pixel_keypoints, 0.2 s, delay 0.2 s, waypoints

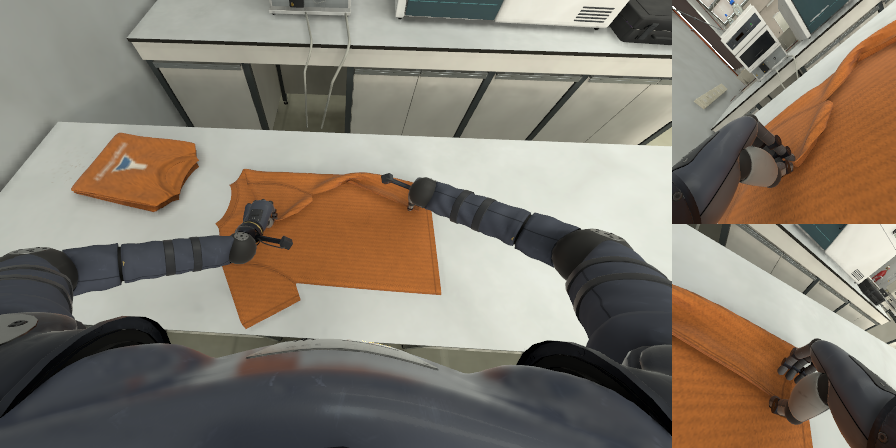R 250 -71 831, 1 47 88, 47 -78 41, 32, tips 15 23 124, 21 70 125, 4 70 125, -12 70 122, -28 73 109. L -197 -19 795, 2 14 99, -5 99 -14, 0, tips 13 -41 124, 21 -49 125, 2 -49 126, -13 -47 121, -28 -49 109. Base. Head 3 62. Camera 726, 0 -47 -88

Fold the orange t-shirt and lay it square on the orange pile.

R585434510571475510576461506t500500500i500500500m500499500r500500500l500500500 L424478500436496499437483500t506465481i497521489m504511494r500499501l500500500 B500500500 E501499
